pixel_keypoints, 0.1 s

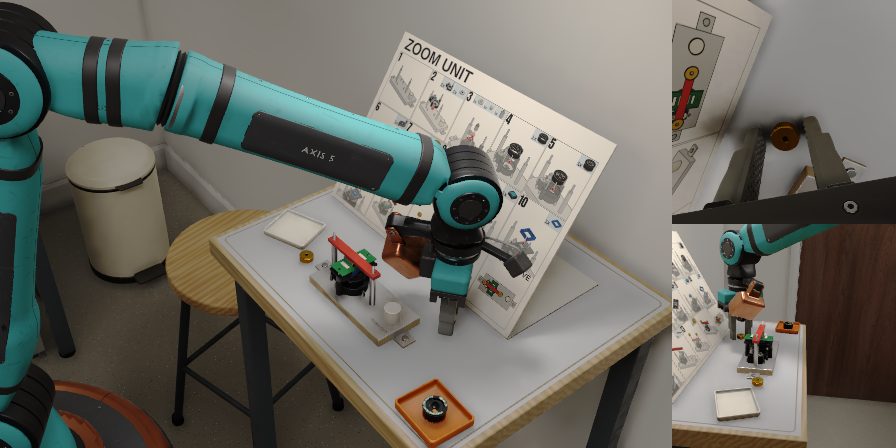R 159 130 1123, 0 78 62, -27 60 -76, 34. Camera 814, -1 -79 -62

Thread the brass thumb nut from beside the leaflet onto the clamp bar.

R617540500612628489609643512
